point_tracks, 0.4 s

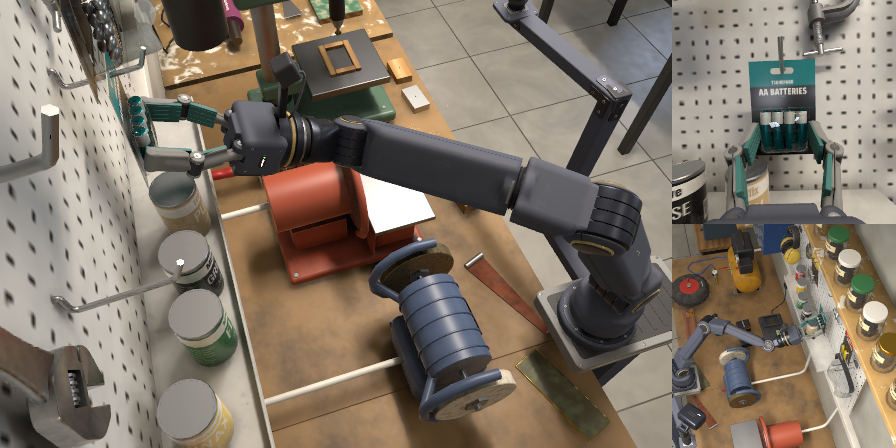R -187 -93 565, -89 3 -45, -30 -79 54, 60. Camera 1929, -4 -56 -83
0: (263.4, 137.3, 0.619)
1: (156.7, 161.1, 0.543)
2: (147.3, 106.2, 0.586)

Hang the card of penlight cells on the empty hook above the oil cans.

0: (290.9, 107.6, 0.594)
1: (182.1, 146.8, 0.543)
2: (172.0, 98.7, 0.582)
